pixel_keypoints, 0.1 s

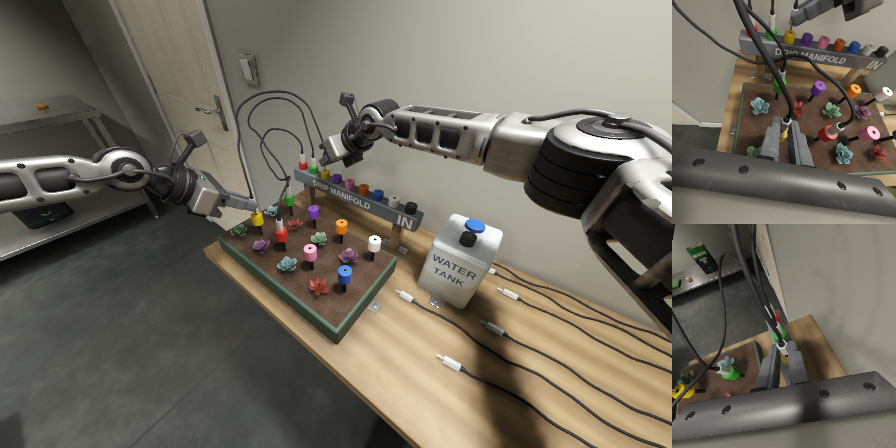R -24 -166 603, -50 12 86, 76 -42 50, 12. L -190 -44 504, 58 17 79, 65 49 -58, 12. Base. Head 0 40. Camera 438, 0 -77 -64

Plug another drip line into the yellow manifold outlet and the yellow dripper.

R516378508487408512493405502 L354449510415475515411469501 B500500500 E500500
